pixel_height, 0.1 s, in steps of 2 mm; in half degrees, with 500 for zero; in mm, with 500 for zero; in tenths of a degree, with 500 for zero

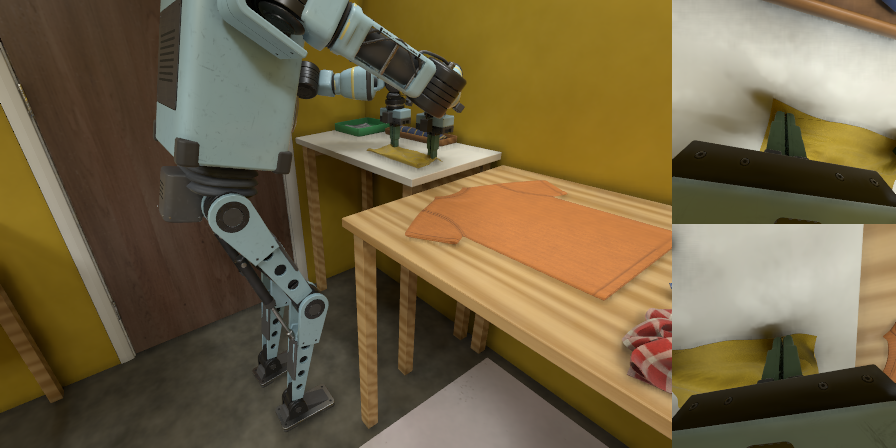R 286 311 1087, 0 100 0, 54 0 -84, 2. L 192 311 1255, 0 100 -1, 53 0 -85, 2. Base. Camera 1127, -3 44 90, 100 6 0

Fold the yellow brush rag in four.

R431154407500500500498 L394143407500500500498 B500500500
